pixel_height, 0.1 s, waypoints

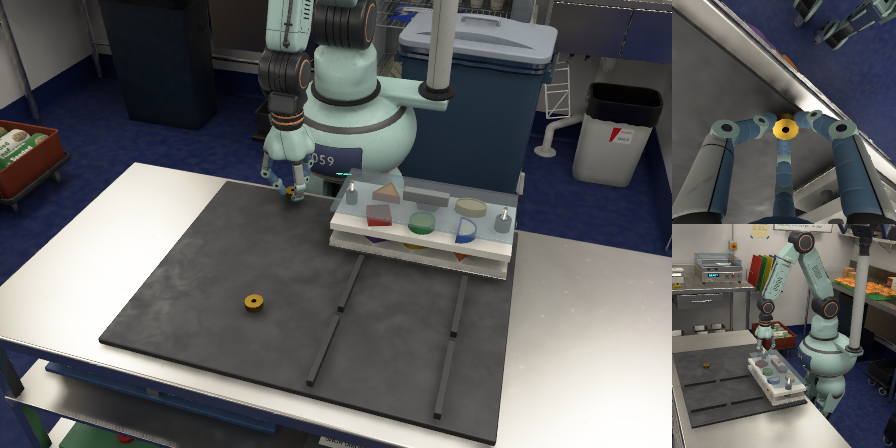R -87 678 990, 1 100 1, 99 0 -12, 23, tips 0 -18 146, 18 11 147, -17 10 146. Base. Camera 711, 0 61 79, 100 0 0

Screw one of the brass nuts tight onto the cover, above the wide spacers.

R296171079500500500485t500511495i486492492m513492494 B500500500
